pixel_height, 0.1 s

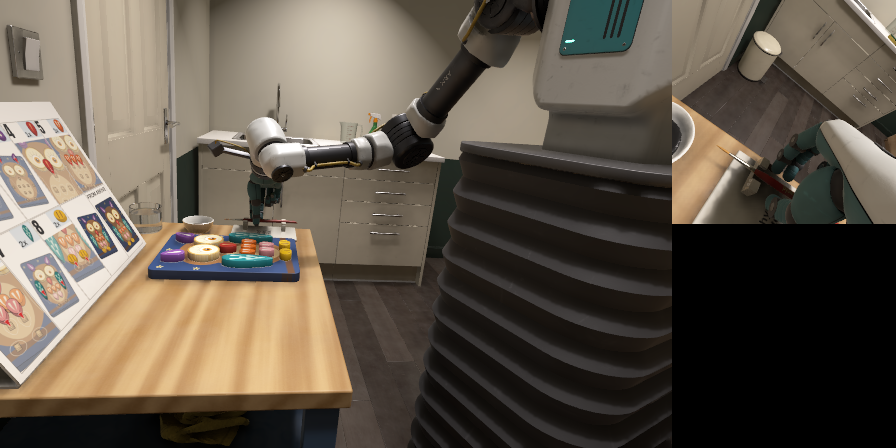R -166 274 920, 0 100 0, -16 0 99, 20, tips 15 29 125, 24 64 125, 7 64 125, -10 40 66, -22 39 59. Base. Camera 305, 3 28 96, 100 -9 0

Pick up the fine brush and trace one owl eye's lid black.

R255217031500500500493t500506499i500496500m500495500r500500500l500500500 B500500500
